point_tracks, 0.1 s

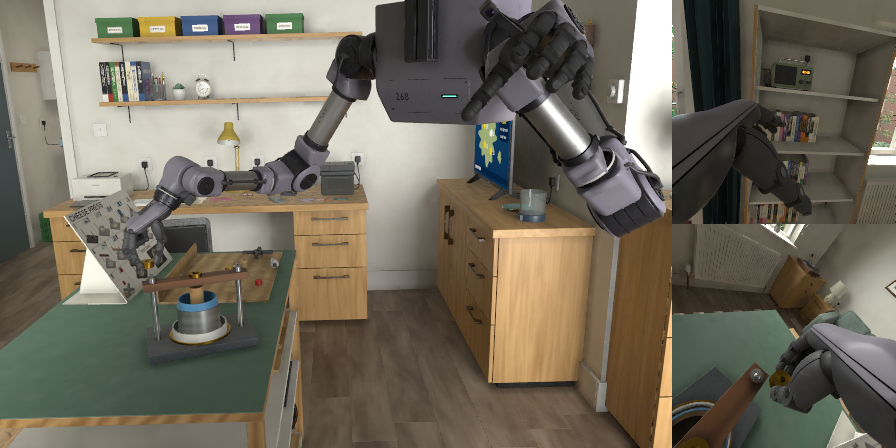R -444 86 1333, 1 97 24, -86 13 -49, 21, tips 15 28 124, 22 64 125, 5 64 125, -12 43 56, -28 40 51. L 161 -136 566, -65 70 -30, -23 20 95, 96, tips 15 12 123, 26 -105 124, 5 -106 125, -16 -106 122, -40 -102 103. Base. Camera 607, -2 -97 -24
0: (141.4, 209.6, 1.304)
1: (155.0, 258.1, 1.343)
2: (137.0, 260.9, 1.322)
3: (0.015, 0.028, 0.124)
4: (0.022, 0.064, 0.125)
5: (0.005, 0.064, 0.125)
6: (-0.012, 0.043, 0.056)
7: (-0.028, 0.040, 0.051)
10: (559.7, 16.6, 0.603)
11: (470.0, 110.1, 0.622)
12: (528.3, 59.5, 0.511)
13: (0.015, 0.012, 0.123)
14: (0.026, -0.105, 0.124)
15: (0.005, -0.106, 0.125)
16: (-0.016, -0.106, 0.122)
17: (-0.040, -0.102, 0.103)
base: (0.000, 0.000, 0.000)

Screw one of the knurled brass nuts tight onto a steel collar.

0: (142.9, 212.9, 1.292)
1: (153.7, 262.6, 1.325)
2: (141.9, 264.4, 1.312)
3: (0.020, 0.062, 0.110)
4: (0.021, 0.046, 0.119)
5: (0.005, 0.047, 0.117)
7: (-0.027, 0.040, 0.051)
